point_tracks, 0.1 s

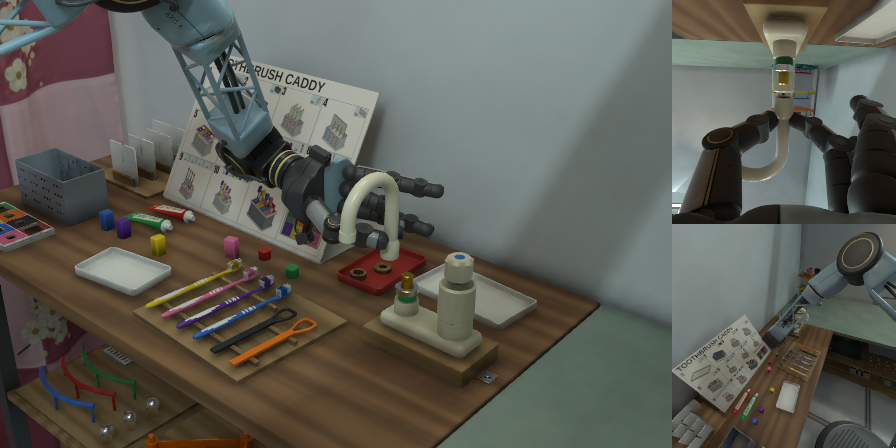R 67 12 1184, 73 48 -50, 67 -33 66, 12, tips 0 -19 175, 30 95 176, 0 16 177, -30 108 170. Camera 683, 0 -90 -44
0: (321.6, 191.9, 1.243)
1: (376.0, 235.2, 1.173)
2: (390.5, 227.4, 1.194)
3: (0.000, -0.019, 0.175)
4: (0.030, 0.095, 0.176)
5: (0.000, 0.016, 0.177)
6: (-0.030, 0.108, 0.170)

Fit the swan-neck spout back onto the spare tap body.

0: (321.0, 194.4, 1.243)
1: (378.6, 235.9, 1.177)
2: (387.6, 231.0, 1.190)
3: (0.000, 0.010, 0.160)
4: (0.030, 0.095, 0.177)
5: (0.000, -0.028, 0.150)
6: (-0.030, 0.108, 0.171)
